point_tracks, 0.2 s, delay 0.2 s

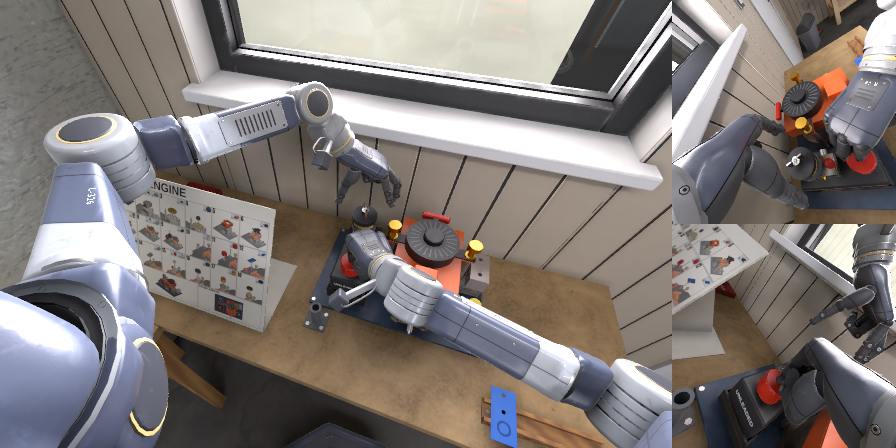R 37 79 667, -12 36 93, -31 -90 31, 0, tips 21 44 80, 17 50 125, 6 44 74, -10 40 66, -22 38 60. L 65 -54 660, 0 65 76, -100 -1 1, 96, tips 15 11 123, 23 -102 126, 7 -106 125, -10 -40 66, -22 -39 59. Base. Camera 690, 0 -65 -76
0: (363.5, 242.9, 0.556)
1: (353.5, 263.5, 0.664)
2: (350.5, 254.9, 0.671)
3: (0.021, 0.044, 0.080)
4: (0.017, 0.050, 0.125)
5: (0.006, 0.044, 0.074)
6: (-0.010, 0.040, 0.066)
7: (-0.022, 0.038, 0.060)
10: (369.9, 152.5, 0.568)
11: (338.5, 197.8, 0.660)
12: (392.0, 198.5, 0.659)
13: (0.015, 0.011, 0.123)
14: (0.023, -0.102, 0.126)
15: (0.007, -0.106, 0.125)
16: (-0.010, -0.040, 0.066)
17: (-0.022, -0.039, 0.059)
base: (0.000, 0.000, 0.000)

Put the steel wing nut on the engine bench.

0: (362.8, 245.4, 0.571)
1: (354.2, 266.3, 0.678)
2: (351.2, 258.0, 0.685)
4: (0.015, 0.061, 0.127)
5: (0.006, 0.044, 0.075)
10: (369.2, 155.4, 0.577)
11: (343.6, 201.3, 0.666)
12: (385.4, 199.0, 0.670)
13: (0.015, -0.005, 0.125)
14: (0.024, -0.092, 0.126)
15: (0.006, -0.089, 0.125)
17: (-0.021, -0.039, 0.059)
